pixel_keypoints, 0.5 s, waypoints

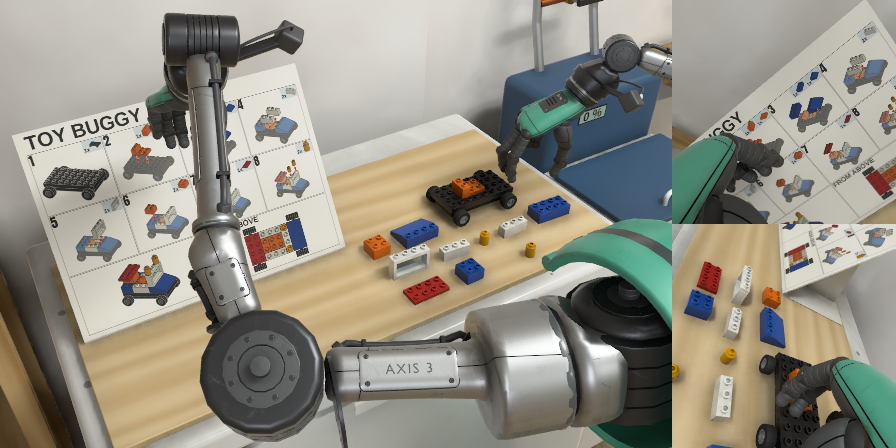R 325 -87 1184, 1 79 62, -100 6 -7, 57, tips 15 14 125, 23 86 126, 6 85 125, -10 40 65, -21 39 58. L -159 -82 893, 3 79 61, 47 53 -71, 96, tips 15 12 123, 21 -106 124, 4 -106 125, -13 -107 122, -28 -104 102. Base. Camera 759, -3 -79 -61

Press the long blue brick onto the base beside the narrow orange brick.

R725358520735440528690461508t500489499i500504499m500505500r500500502l500500501 L356266500 B500500500
